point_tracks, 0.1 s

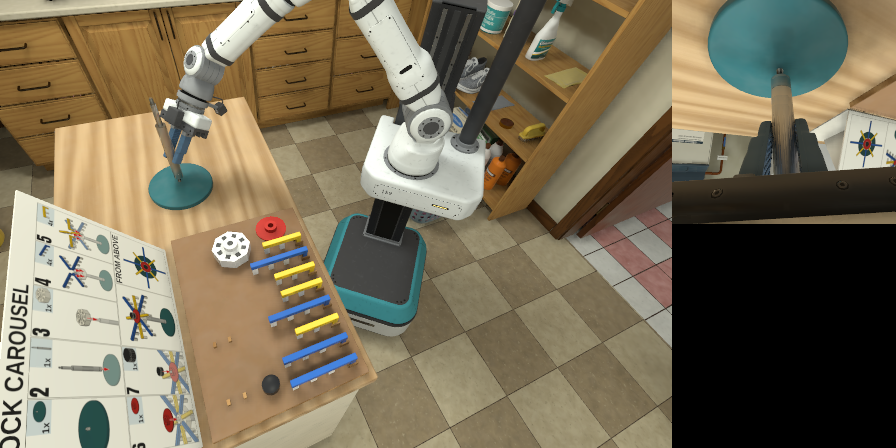R -396 -166 861, -44 86 26, 81 50 -29, 21. Base. Camera 1605, 9 -60 -80
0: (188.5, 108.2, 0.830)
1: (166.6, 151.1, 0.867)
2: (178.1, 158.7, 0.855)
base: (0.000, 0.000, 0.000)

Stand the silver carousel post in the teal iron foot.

0: (188.8, 111.3, 0.835)
1: (169.7, 155.7, 0.869)
2: (175.3, 159.4, 0.863)
